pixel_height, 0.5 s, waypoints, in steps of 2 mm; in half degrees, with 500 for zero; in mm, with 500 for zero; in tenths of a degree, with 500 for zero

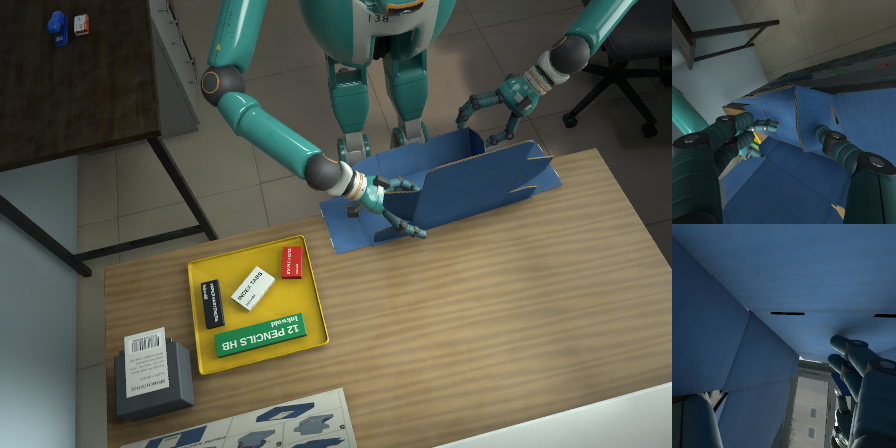R 115 956 545, 82 57 -9, -4 21 98, 99, tips 0 -59 145, 12 58 146, -12 58 147. L 253 901 713, -70 67 -25, 71 65 -25, 66, tips 0 42 145, 12 -41 146, -12 -41 146. Base. Camera 1774, -5 88 48, 100 6 0

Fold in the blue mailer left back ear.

R415213403498501501501t500501501i500502501m500501500 L519154432484509485501t500500500i500500499m500500500
